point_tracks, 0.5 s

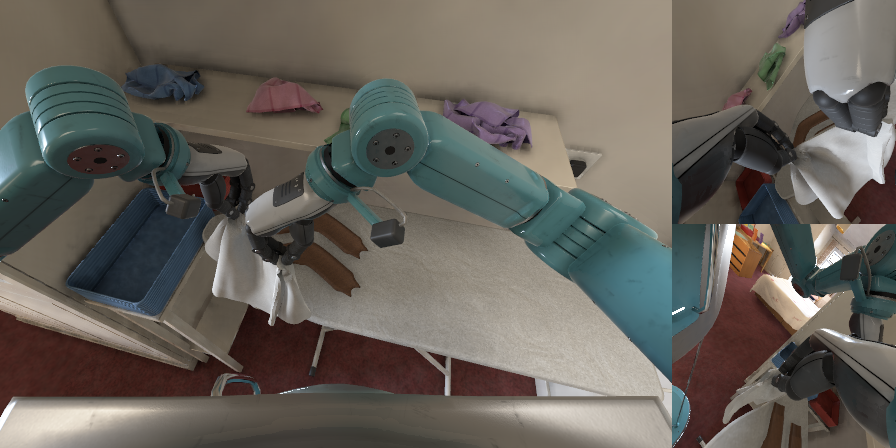R -72 45 408, -7 64 77, -100 -2 -7, 0, tips 17 43 122, 16 57 125, 5 42 123. L -157 -21 456, -7 64 77, -46 66 -59, 0, tips 18 -45 122, 21 -58 124, 4 -47 125. Base. Head 0 54. Camera 1577, 0 -58 -81
0: (275.3, 193.5, 0.316)
1: (290.0, 256.3, 0.409)
2: (275.2, 256.2, 0.407)
3: (0.017, 0.043, 0.122)
4: (0.016, 0.057, 0.125)
5: (0.005, 0.042, 0.123)
10: (212.9, 143.2, 0.364)
11: (227.9, 213.7, 0.450)
12: (236.6, 205.4, 0.462)
13: (0.018, -0.045, 0.122)
14: (0.021, -0.058, 0.124)
15: (0.004, -0.047, 0.125)
base: (0.000, 0.000, 0.000)
head: (-0.001, 0.950)

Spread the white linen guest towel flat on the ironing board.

0: (274.5, 194.2, 0.317)
1: (289.6, 256.9, 0.409)
2: (274.8, 256.7, 0.408)
3: (0.019, 0.065, 0.110)
4: (0.020, 0.039, 0.117)
5: (0.005, 0.036, 0.120)
10: (212.2, 143.1, 0.364)
11: (227.1, 213.5, 0.450)
12: (235.8, 205.2, 0.462)
13: (0.019, -0.068, 0.110)
14: (0.020, -0.044, 0.117)
15: (0.005, -0.039, 0.120)
base: (-0.005, -0.136, -0.165)
